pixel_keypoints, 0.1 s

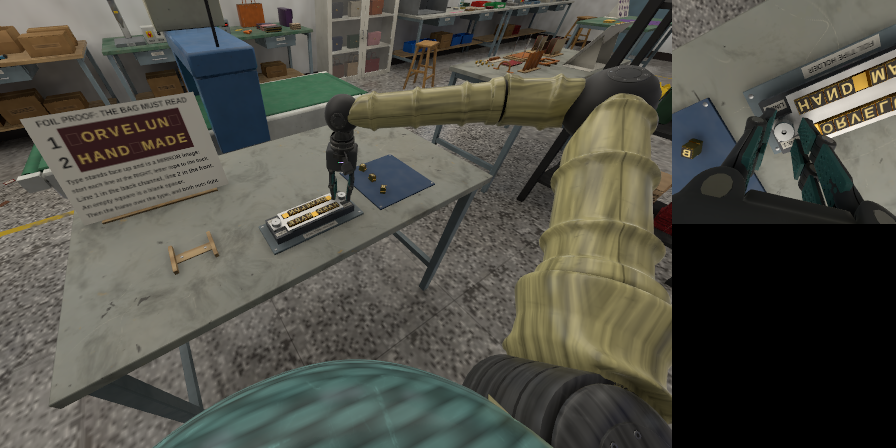R 17 -101 763, 0 70 72, -99 -9 9, 32. Base. Camera 543, 0 -70 -72

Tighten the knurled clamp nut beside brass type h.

R505397500513447510496452490 B500500500
